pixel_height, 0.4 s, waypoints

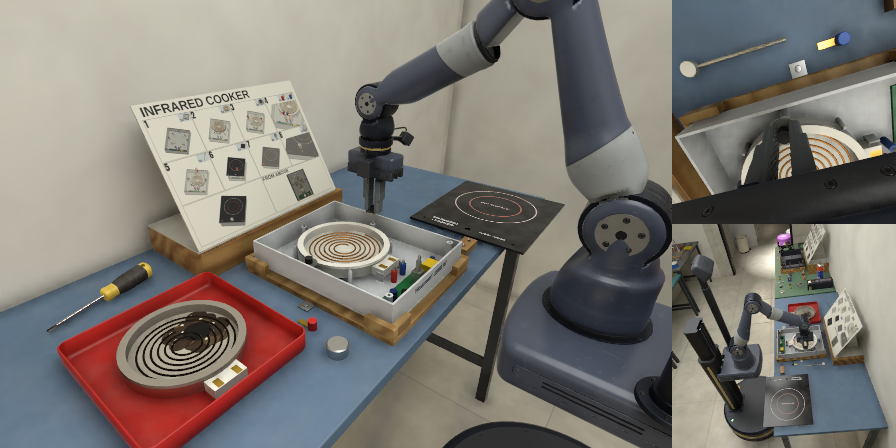R 82 377 838, 0 100 -1, 78 -1 -63, 14. Base. Camera 466, 0 45 89, 100 0 0

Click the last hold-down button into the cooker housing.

R372213067500500500486 B500500500
